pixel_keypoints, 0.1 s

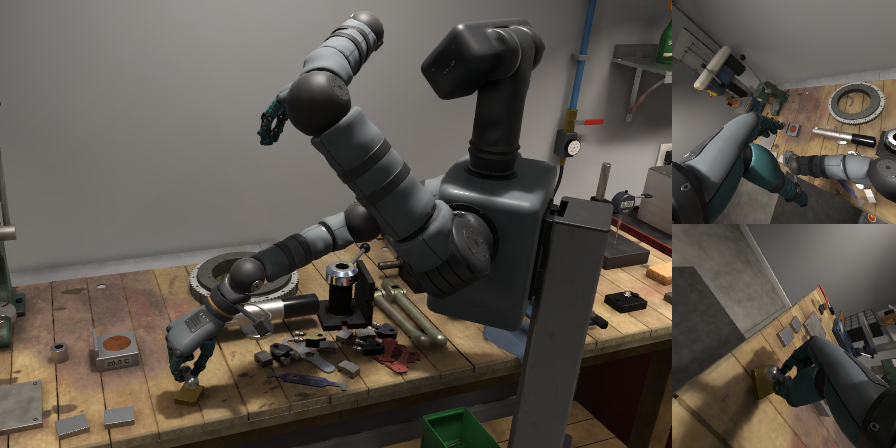R -271 275 1275, -19 80 57, -81 19 -55, 2, tips 16 36 124, 16 60 125, 6 45 62, -10 43 56, -22 42 51. L -57 -142 1195, -5 92 39, 92 19 -34, 96, tips 15 12 123, 21 -106 124, 4 -106 125, -13 -107 122, -28 -104 102. Camera 1683, 5 -92 -39

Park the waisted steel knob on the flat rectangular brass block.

R358659503357725501348730503t502515495i502486495m500500500r500500500l500500500 L468272500497384500437368500
